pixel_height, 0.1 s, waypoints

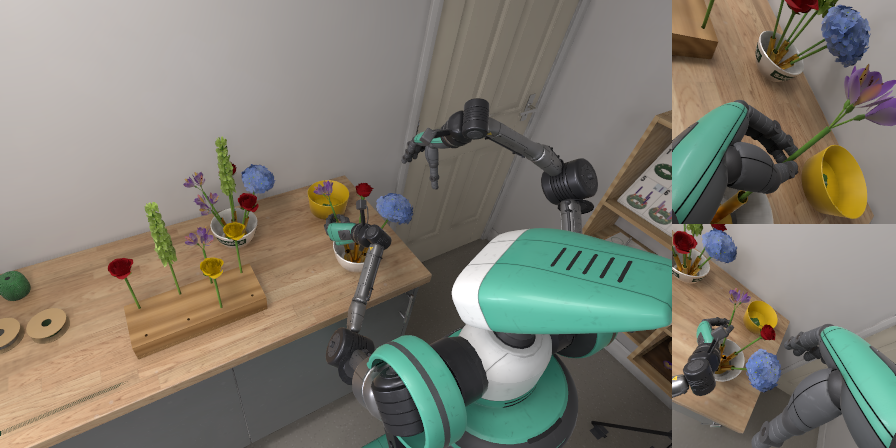R 240 605 834, 0 100 0, -47 0 88, 96, tips 15 -12 123, 21 106 124, 4 106 125, -13 107 122, -28 104 102. L 47 918 990, -6 36 93, 94 -29 17, 2, tips 15 -39 125, 24 -55 126, 6 -55 126, -10 -43 57, -22 -41 52. Base. Camera 1091, 3 69 72, 100 -5 0

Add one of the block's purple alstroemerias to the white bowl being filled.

R419170487 L337222154500500500498t501492497i499504499m500505498r500500500l500500500 B500500500
